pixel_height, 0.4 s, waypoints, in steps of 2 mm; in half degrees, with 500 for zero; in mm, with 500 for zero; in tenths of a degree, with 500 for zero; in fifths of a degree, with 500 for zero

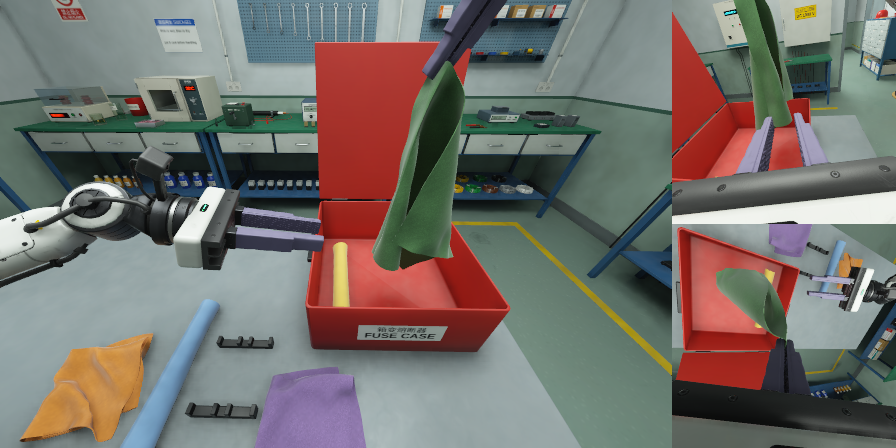R 132 9 354, -43 89 16, -90 -42 -12, 2. L -35 219 274, 95 26 16, 16 0 -99, 32. Base. Head 0 36. Camera 1317, 0 59 81, 100 0 0

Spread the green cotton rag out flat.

R436068654500500500498 L312233549 E500501
